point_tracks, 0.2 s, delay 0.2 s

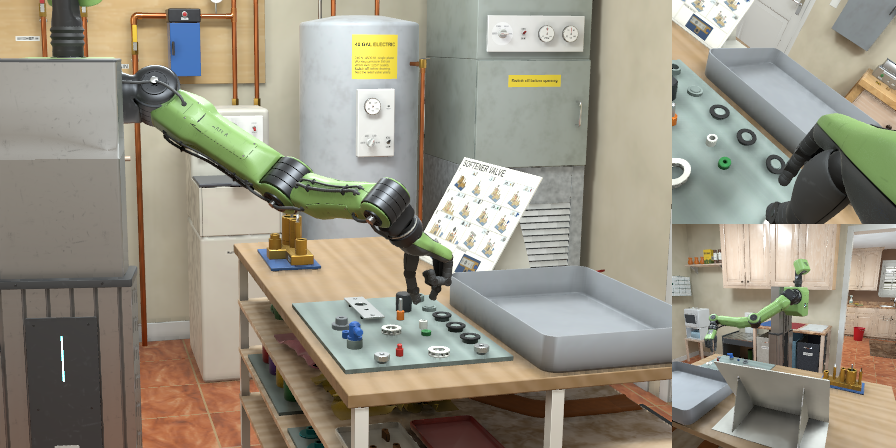R 165 131 1838, -1 96 29, 86 -14 49, 10, tips 15 29 125, 15 65 125, 6 43 74, -10 40 66. Base. Camera 1401, 0 -98 -18
0: (426.7, 232.1, 1.803)
1: (417.4, 295.3, 1.830)
2: (430.7, 292.5, 1.845)
3: (0.015, 0.029, 0.125)
4: (0.015, 0.065, 0.125)
5: (0.006, 0.043, 0.074)
6: (-0.010, 0.040, 0.066)
base: (0.000, 0.000, 0.000)

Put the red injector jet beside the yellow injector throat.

0: (398.2, 260.8, 1.790)
1: (393.4, 325.8, 1.809)
2: (407.7, 322.8, 1.822)
6: (-0.010, 0.040, 0.067)
